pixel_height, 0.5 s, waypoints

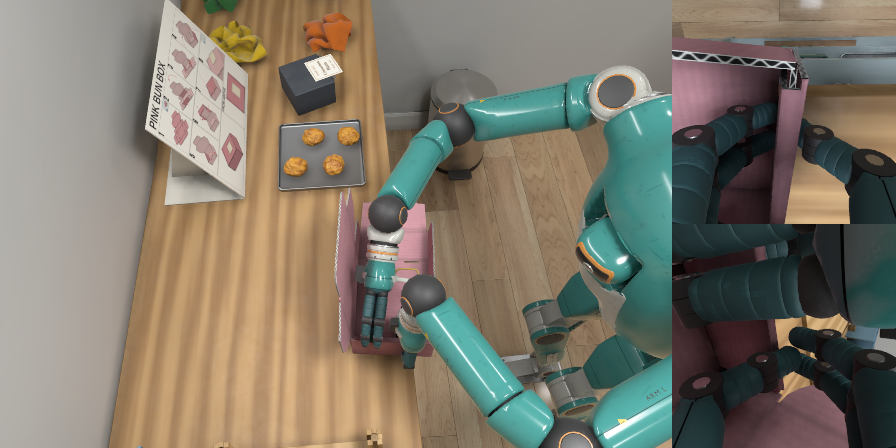R 12 1035 411, -15 54 -83, -8 -84 -53, 0, tips 0 3 136, 12 12 146, -12 12 147. L 76 1084 407, -8 100 0, -2 0 -100, 5, tips 0 11 145, 12 -11 147, -12 -12 146. Base. Camera 1115, -5 84 54, 100 5 0

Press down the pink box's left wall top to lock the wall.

R370339065502500499533t500457514i500500500m500500500 L404347033499500500495t500491496i500506498m500507497 B500500500
